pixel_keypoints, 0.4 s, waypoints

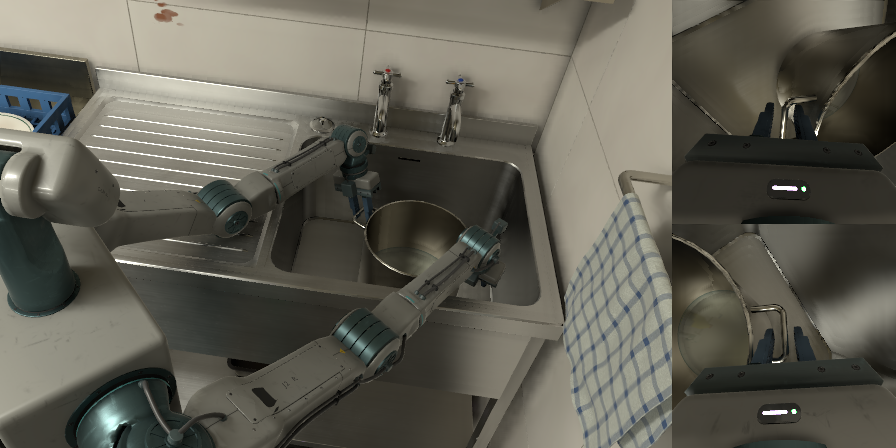R 331 126 1382, 21 38 90, 82 43 -37, 28. L 69 -25 1518, 18 83 52, 80 19 -58, 28. Camera 1197, 7 -72 -69

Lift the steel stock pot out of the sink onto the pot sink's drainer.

R638556503635578499642584506 L518423500528486505522484495
